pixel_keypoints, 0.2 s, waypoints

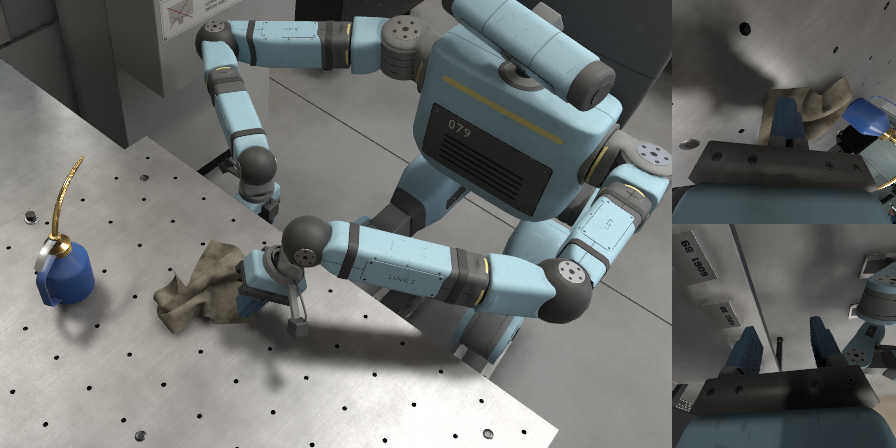R -170 1 1493, -10 65 75, 59 -57 57, 60. L -145 129 1140, -60 60 54, -78 -27 -57, 0. Camera 1864, 10 -65 -76

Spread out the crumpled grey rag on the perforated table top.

R434423460421499465442470461 L449566505399621505413627507
